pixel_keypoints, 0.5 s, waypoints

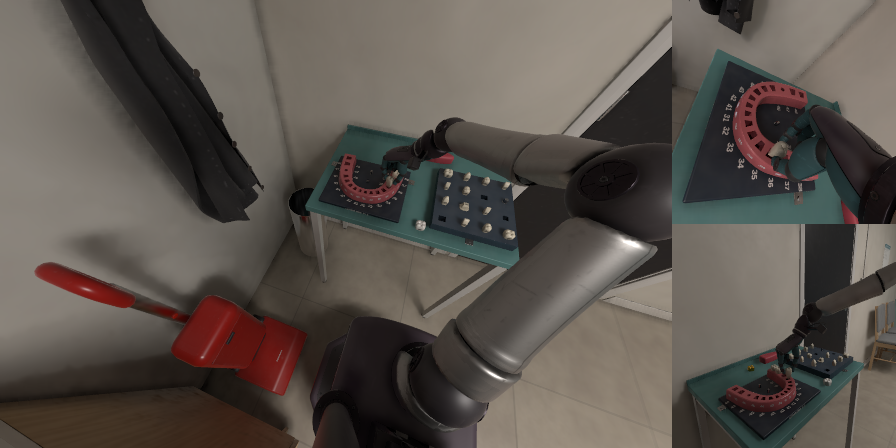R 179 -150 739, 0 55 83, -74 -56 37, 11, tips 15 28 124, 15 63 126, 7 45 63, -10 42 56, -22 41 51. Base. Camera 1416, 0 -56 -83

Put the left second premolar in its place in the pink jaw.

R560392523555437523549433518t500508498i501491498m500500500r500499500l500500500 B500500500
